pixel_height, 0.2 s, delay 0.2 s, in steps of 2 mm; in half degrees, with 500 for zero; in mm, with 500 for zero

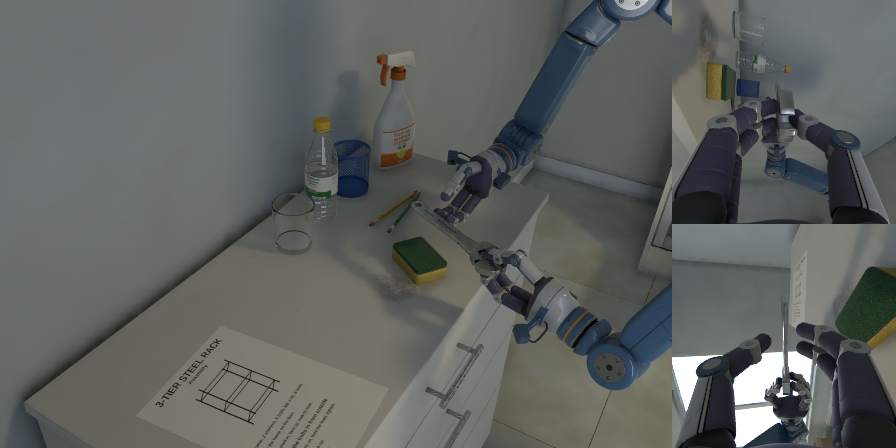R 204 627 999, -67 15 -72, 3 98 18, 27, tips 0 -23 145, 12 21 146, -12 22 146. L 261 648 866, -66 -19 73, 2 -97 -24, 8, tips 0 12 145, 12 -13 146, -12 -13 146. Camera 1623, 1 56 83, 100 -2 0

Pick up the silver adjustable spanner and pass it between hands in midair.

R443206497499500500499t500502500i500498500m500498500 L491260488501500500492t500477486i500520491m500520491
